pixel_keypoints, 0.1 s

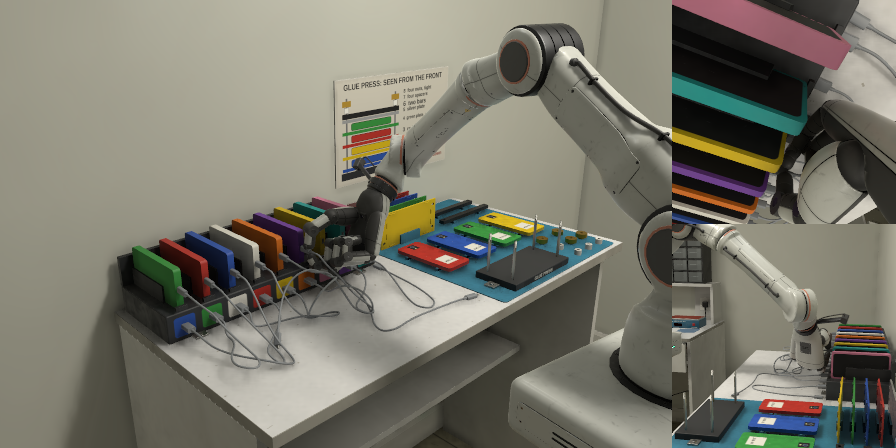R -63 58 1266, -87 30 -38, 19 93 30, 0, tips 23 54 153, 26 80 156, 9 64 89, -14 61 80, -31 60 72. Base. Camera 572, -2 -94 -34

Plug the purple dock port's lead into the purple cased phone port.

R519514500467534500469547500t501500500i500499500m500499501r500500499l501499500 B500500500
